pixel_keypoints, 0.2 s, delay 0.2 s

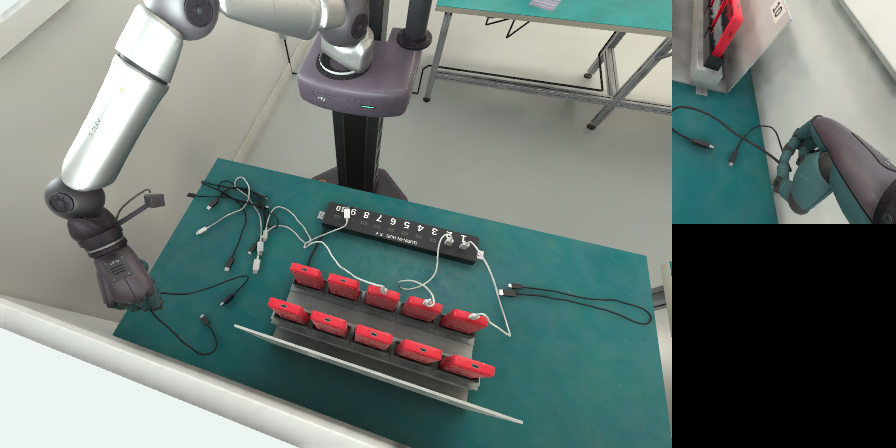R -360 151 620, -5 59 80, 54 69 -48, 0, tips 18 36 106, 20 48 107, 7 45 63, -10 43 56, -22 42 51. Base. Camera 754, -6 -45 -89

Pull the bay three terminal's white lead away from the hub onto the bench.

R293574650316602629318617626t501510495i502491494m500500500r500500500l500500500 B500500500
